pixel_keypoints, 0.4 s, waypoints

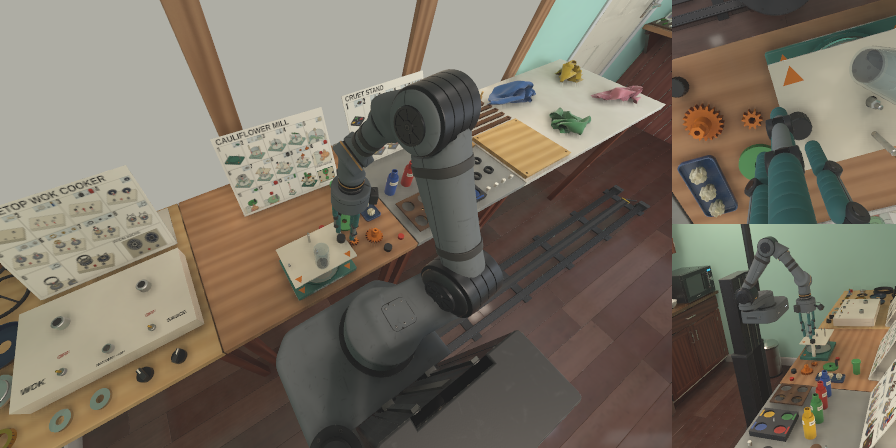R 35 17 810, -1 57 82, -53 70 -48, 40. Base. Head -31 55. Camera 834, 0 -57 -82

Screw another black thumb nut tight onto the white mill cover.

R529470512522493516529519505 B500500500 E500500
